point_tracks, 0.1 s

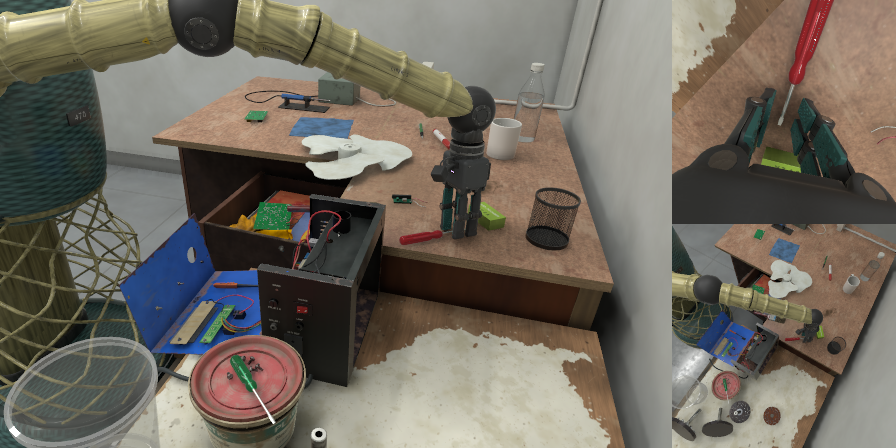R 249 1 1015, 1 90 43, -34 -40 85, 33. Camera 639, 2 -86 -50
0: (463.8, 167.0, 0.963)
1: (465.1, 228.7, 0.992)
2: (450.8, 218.2, 1.037)

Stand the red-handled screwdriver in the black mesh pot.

0: (464.0, 167.5, 0.963)
1: (465.3, 229.1, 0.993)
2: (451.0, 218.6, 1.037)
